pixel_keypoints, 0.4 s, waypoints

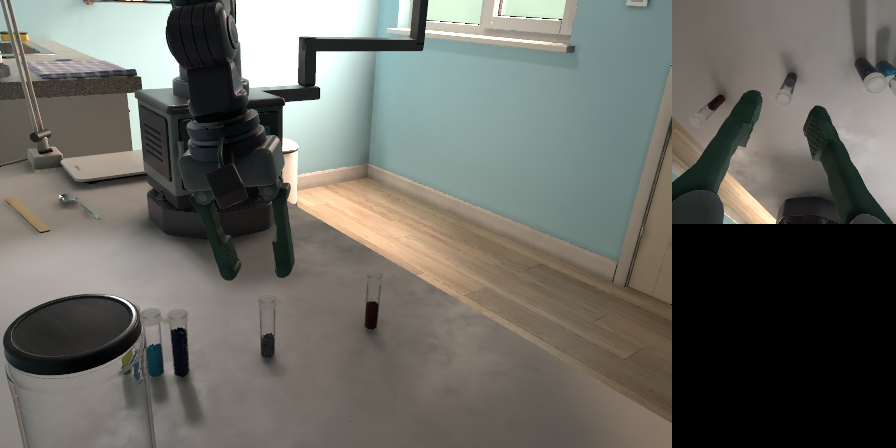R -81 36 549, 14 89 44, -98 7 17, 40. Camera 371, 4 -92 -38

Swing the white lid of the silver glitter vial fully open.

R396393502450557504394562502
